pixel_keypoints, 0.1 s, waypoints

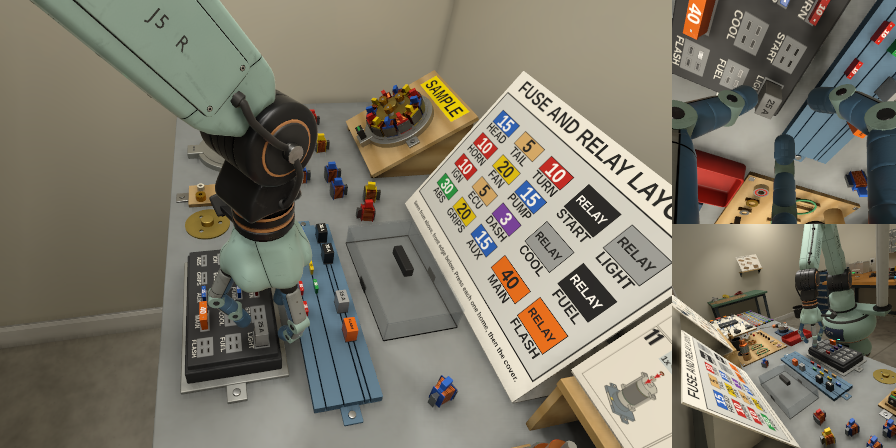R -80 109 529, -6 74 67, 98 -9 19, 43, tips 0 -31 147, 25 15 146, -25 15 146. Base. Camera 520, 9 -74 -66

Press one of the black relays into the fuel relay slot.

R446487530420600524474591526t500501500i500500500m499500500 B500500500
